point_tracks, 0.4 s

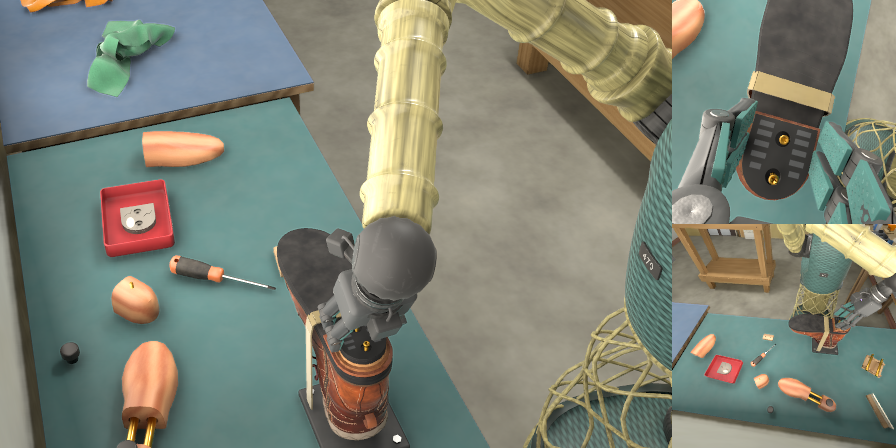R 28 126 1104, -14 39 91, 94 -24 25, 60. Camera 1078, 0 -74 -68
0: (373.9, 291.3, 0.995)
1: (327.7, 329.7, 1.094)
2: (385.9, 313.1, 1.114)

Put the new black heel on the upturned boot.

0: (373.7, 291.6, 0.995)
1: (320.3, 332.0, 1.092)
2: (392.6, 311.5, 1.116)
